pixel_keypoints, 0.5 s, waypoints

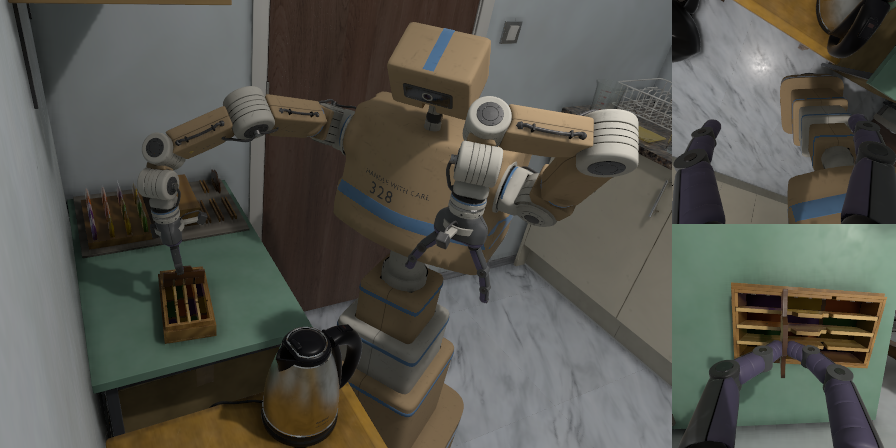R -377 104 1296, 2 81 58, 34 54 -77, 0, tips 0 -7 145, 0 8 147. L 204 100 991, -10 83 54, -83 -37 42, 126, tips 0 75 146, 0 -74 147. Base. Camera 937, 10 -83 -54

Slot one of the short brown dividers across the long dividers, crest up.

R336505500344561500344569500t500522487i500466478 L625499500574556500646605500 B500500500
